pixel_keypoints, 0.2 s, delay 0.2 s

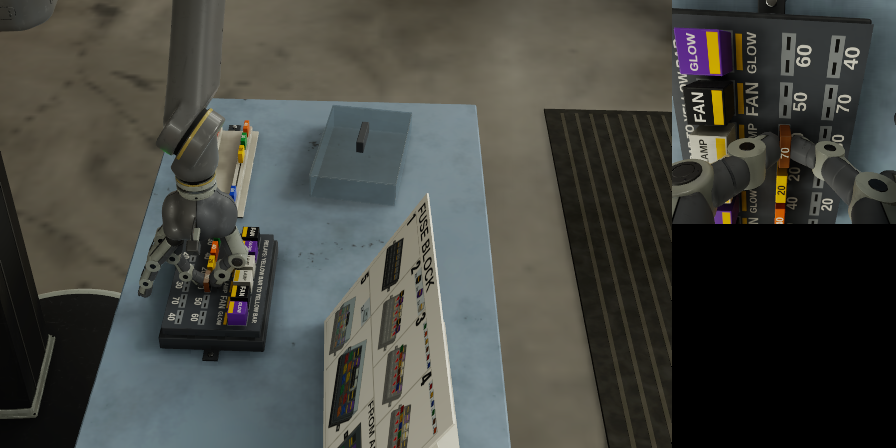R -205 82 1641, 1 77 64, -100 -3 4, 2, tips 0 -13 174, 30 95 176, 0 12 176, -30 96 176. Camera 2027, 0 -77 -64

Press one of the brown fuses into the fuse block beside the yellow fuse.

R364487498375574499365573498t500519490i500500500m500467482r500500500
